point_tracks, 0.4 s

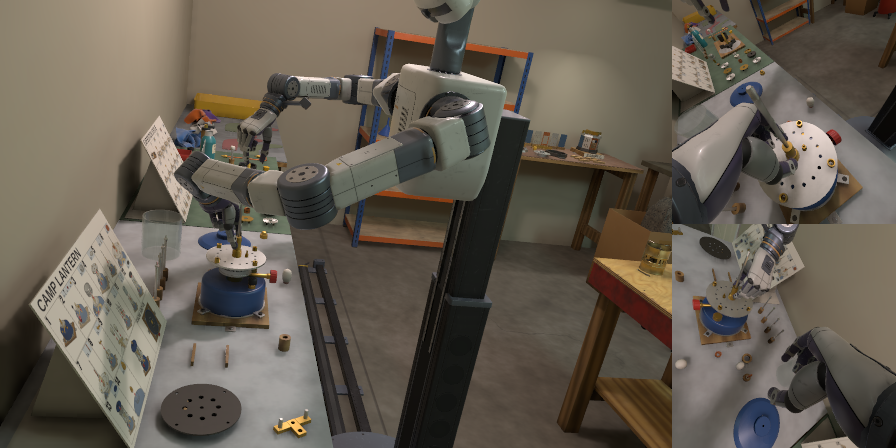R -225 -180 1626, -14 93 33, -59 18 -79, 27, tips 15 18 124, 15 76 125, 6 44 75, -10 40 67, -21 39 60. L -238 39 1409, 20 94 28, -7 30 -95, 16, tips 14 -25 124, 15 -68 126, 7 -44 73, -10 -40 66, -21 -40 58. Base. Camera 1538, 15 -93 -33
0: (258.1, 114.9, 1.587)
1: (259.6, 157.1, 1.645)
2: (247.6, 158.8, 1.608)
3: (0.015, 0.018, 0.124)
4: (0.015, 0.076, 0.125)
5: (0.006, 0.044, 0.075)
6: (-0.010, 0.040, 0.067)
7: (-0.021, 0.039, 0.060)
10: (222.9, 191.5, 1.375)
11: (233.9, 241.6, 1.392)
12: (237.3, 236.8, 1.426)
13: (0.014, -0.025, 0.124)
14: (0.015, -0.068, 0.126)
15: (0.007, -0.044, 0.073)
16: (-0.010, -0.040, 0.066)
17: (-0.021, -0.040, 0.058)
base: (0.000, 0.000, 0.000)

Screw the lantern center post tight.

0: (258.3, 114.9, 1.587)
1: (259.8, 157.1, 1.645)
2: (247.8, 158.8, 1.608)
3: (0.015, 0.017, 0.124)
10: (225.0, 196.6, 1.344)
11: (240.2, 242.0, 1.397)
12: (232.6, 237.3, 1.419)
13: (0.014, -0.027, 0.125)
14: (0.016, -0.066, 0.126)
15: (0.006, -0.044, 0.073)
17: (-0.021, -0.039, 0.059)
